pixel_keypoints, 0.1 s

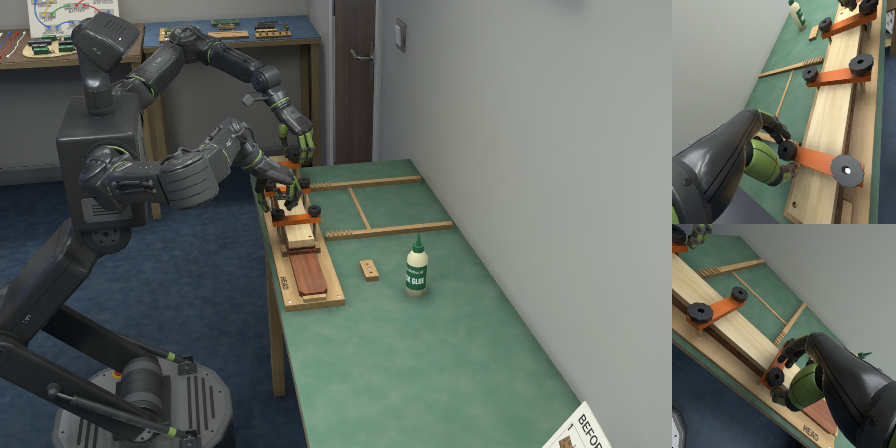R -139 -44 1722, 0 88 48, 94 -17 30, 38, tips 15 20 124, 24 73 125, 6 73 126, -10 40 66, -21 39 60. L -113 -189 2021, 1 87 49, -81 -28 51, 37, tips 15 -20 125, 24 -73 126, 6 -73 125, -10 -41 66, -21 -39 60. Base. Camera 916, 0 -87 -48

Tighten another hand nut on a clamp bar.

R439401500430474501451468499t500500500i500500500m500499499r500500500l500500500 L457336500449396496468400503t500500500i500499500m500501500r500500499l500500500 B500500500
